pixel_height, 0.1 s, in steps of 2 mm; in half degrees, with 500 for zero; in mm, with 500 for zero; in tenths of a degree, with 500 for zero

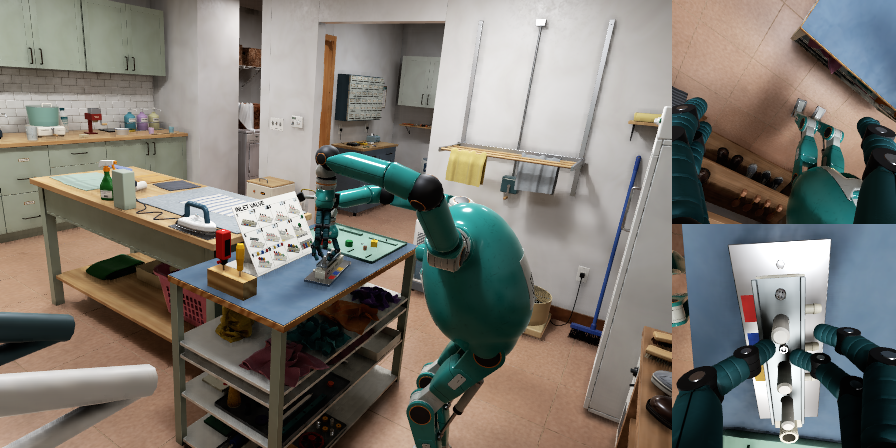R 7 690 1761, 0 100 0, -94 0 34, 22, tips 0 -16 143, 12 34 147, -12 12 146. L -9 441 1303, 0 100 1, 3 -1 100, 126, tips 0 75 145, 12 -74 147, -12 -74 147. Base. Camera 1597, 2 29 96, 100 -7 0

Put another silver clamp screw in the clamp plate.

R325257453500500500523t500483502i500500500m500514504 L322235578 B500500500
